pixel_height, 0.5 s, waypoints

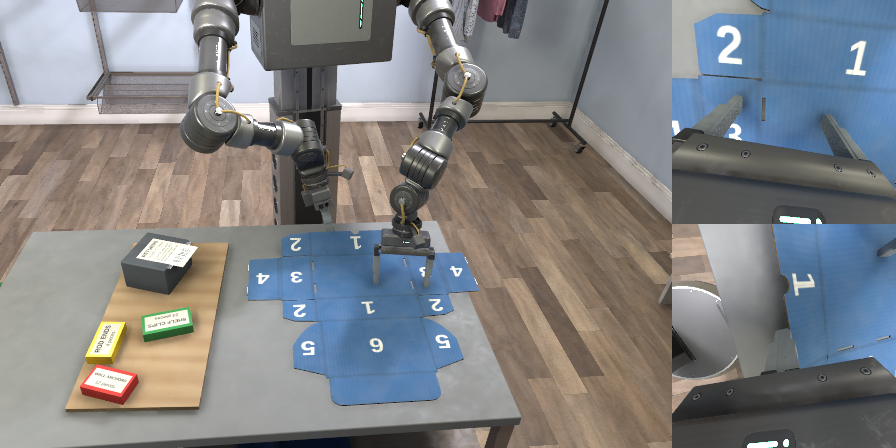R 13 841 1184, 29 93 -22, 14 -27 -95, 0. L 187 860 1004, -1 97 -25, -100 0 5, 110. Base. Camera 876, 2 57 82, 100 -4 0

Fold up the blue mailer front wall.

R333233065510508510500 L400281005501501500501 B500500500
